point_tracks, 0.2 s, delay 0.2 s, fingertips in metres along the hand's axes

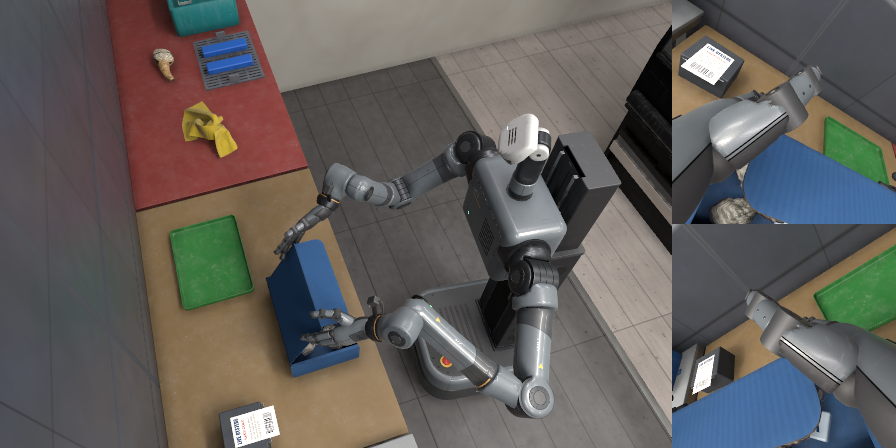R -67 82 1496, 13 98 -15, -93 17 33, 49, tips 94 75 65, 33 142 98, 6 140 113, -19 118 116. L -13 221 1396, -42 -42 81, 72 -69 2, 47, tips 93 -76 65, 33 -140 100, 6 -138 114, -19 -120 116. Base. Camera 2343, -2 -56 -83
0: (304.8, 209.9, 1.513)
1: (321.9, 251.0, 1.484)
2: (298.9, 254.9, 1.507)
3 thumb: (0.094, 0.075, 0.065)
4 index: (0.033, 0.142, 0.098)
5 middle: (0.006, 0.140, 0.113)
6 ring: (-0.019, 0.118, 0.116)
10: (350.8, 337.4, 1.299)
11: (339.4, 300.8, 1.397)
12: (320.4, 319.0, 1.396)
13 thumb: (0.093, -0.076, 0.065)
14 index: (0.033, -0.140, 0.100)
15 middle: (0.006, -0.138, 0.114)
16 ring: (-0.019, -0.120, 0.116)
base: (0.000, 0.000, 0.000)

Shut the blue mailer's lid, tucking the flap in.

0: (311.3, 213.4, 1.534)
1: (332.3, 252.8, 1.525)
2: (308.4, 257.9, 1.536)
4 index: (0.033, 0.143, 0.097)
5 middle: (0.006, 0.142, 0.112)
6 ring: (-0.019, 0.117, 0.117)
10: (357.7, 337.8, 1.323)
11: (352.4, 305.5, 1.431)
12: (330.2, 320.7, 1.426)
14 index: (0.033, -0.140, 0.099)
15 middle: (0.006, -0.145, 0.109)
16 ring: (-0.021, -0.133, 0.108)
base: (0.000, 0.000, -0.001)
